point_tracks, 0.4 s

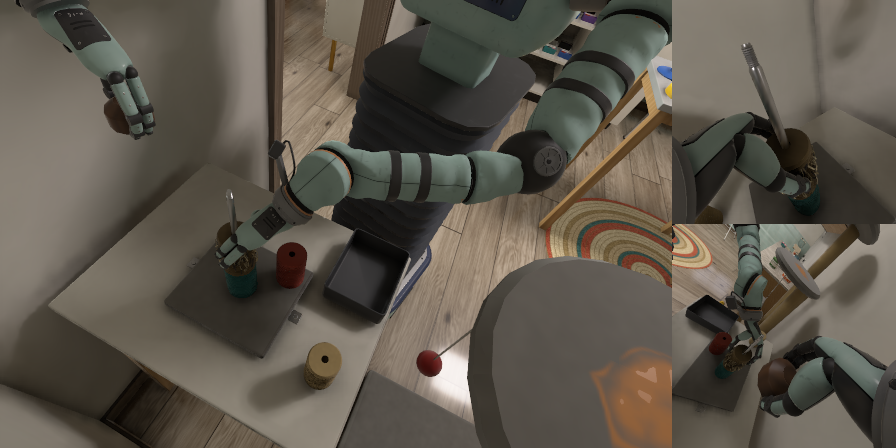R -253 -133 425, -15 60 79, 71 62 -33, 45, tips 13 10 104, 18 68 105, 3 67 106. L -162 30 572, -54 28 80, 52 -63 57, 57, tips 13 -5 105, 18 -74 105, 3 -74 105. Base. Camera 672, 15 -59 -79
0: (88.4, 7.8, 0.330)
1: (115.8, 101.0, 0.436)
2: (142.8, 128.0, 0.414)
3: (0.013, 0.010, 0.104)
4: (0.018, 0.068, 0.105)
5: (0.003, 0.067, 0.106)
10: (263.7, 220.2, 0.476)
11: (251.8, 226.2, 0.594)
12: (220.0, 257.2, 0.550)
13: (0.013, -0.005, 0.105)
14: (0.018, -0.074, 0.105)
15: (0.003, -0.074, 0.105)
base: (0.000, 0.000, 0.000)

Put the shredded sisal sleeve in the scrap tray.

0: (88.5, 7.6, 0.330)
1: (118.9, 103.9, 0.433)
2: (139.6, 124.6, 0.417)
3: (0.014, 0.024, 0.102)
4: (0.017, 0.058, 0.104)
5: (0.004, 0.063, 0.104)
10: (263.0, 209.8, 0.458)
11: (246.8, 222.2, 0.570)
12: (223.1, 245.0, 0.538)
13: (0.016, -0.046, 0.095)
14: (0.017, -0.046, 0.101)
15: (0.003, -0.059, 0.103)
